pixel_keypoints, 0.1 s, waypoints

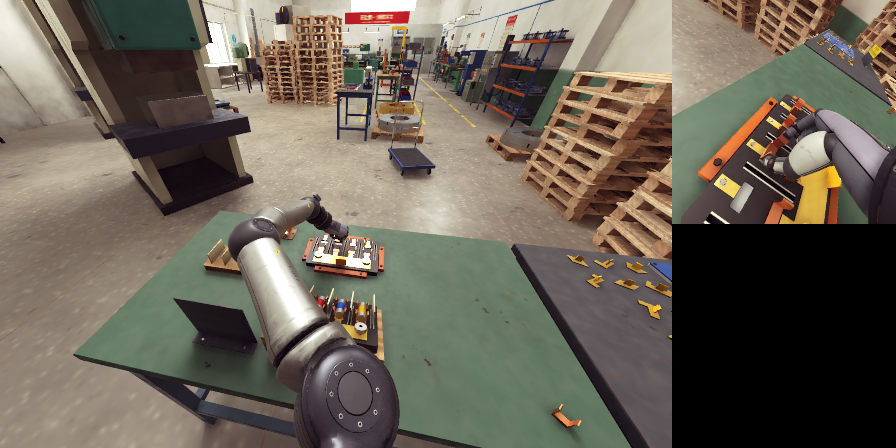R 11 50 834, -2 53 85, 98 18 -9, 13, tips 13 20 105, 12 55 106, 6 38 53, -9 35 47. Base. Head -80 38. Camera 1457, 0 -79 -62

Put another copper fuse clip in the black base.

R503495505500519504504521505t501512497i502488497m500500500r500500501 B500500500 E501500
